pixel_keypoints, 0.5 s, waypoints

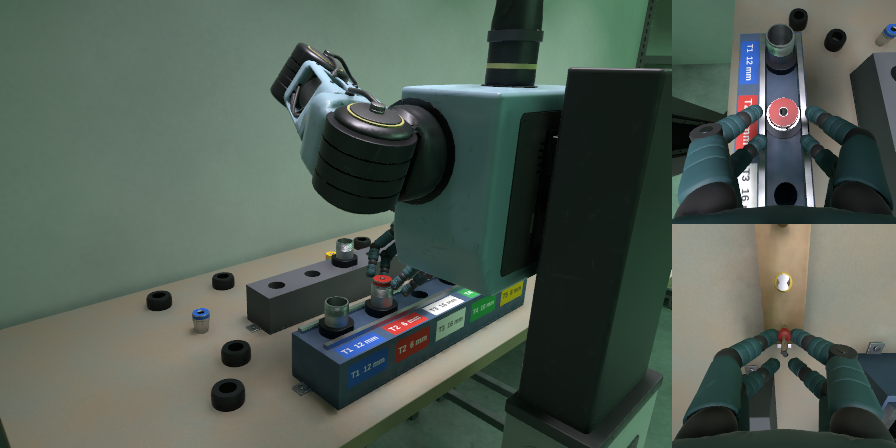R 291 56 1248, -2 95 30, 66 24 -71, 10, tips 18 -12 132, 19 14 132, -19 12 131, -19 -13 131. L 94 97 867, -48 87 -12, -63 -25 74, 43, tips 18 29 131, 19 -30 131, -19 -27 130, -19 27 131. Base. Camera 490, 2 -95 -31

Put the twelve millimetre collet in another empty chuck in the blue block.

R618464500611531497617534503t500517491i500475487m500478489r500522489 L550435472513524484536538488t500500500i500500500m500498500r500502501 B500500500
